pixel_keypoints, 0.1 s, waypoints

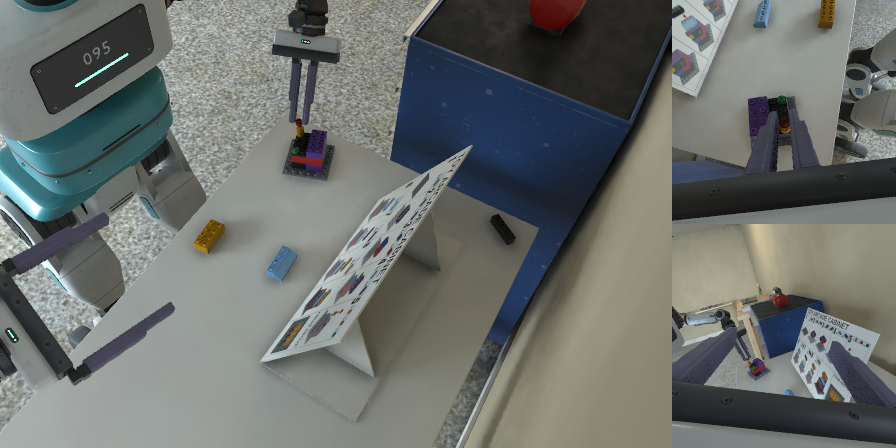R -253 53 803, 72 -51 47, 61 79 -8, 128. L -75 -218 1324, -13 93 34, -98 -16 7, 15. Base. Camera 1824, 4 -57 -82

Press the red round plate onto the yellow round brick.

R206646500 L469252501458340501467342501 B500500500
